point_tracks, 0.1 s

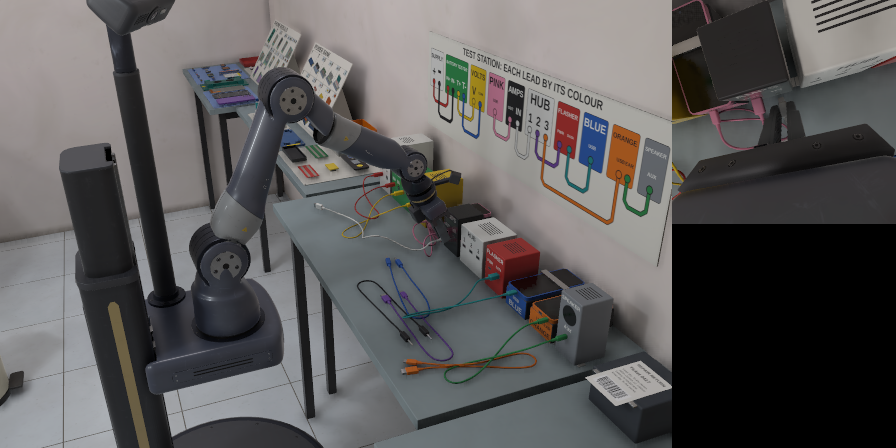R 259 27 1665, 43 73 52, 34 40 -85, 11. Base. Camera 1638, -4 -89 -45
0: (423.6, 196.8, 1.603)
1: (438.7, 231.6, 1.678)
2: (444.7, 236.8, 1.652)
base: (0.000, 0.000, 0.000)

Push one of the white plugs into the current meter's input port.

0: (423.4, 196.5, 1.603)
1: (439.6, 232.1, 1.675)
2: (443.5, 235.6, 1.658)
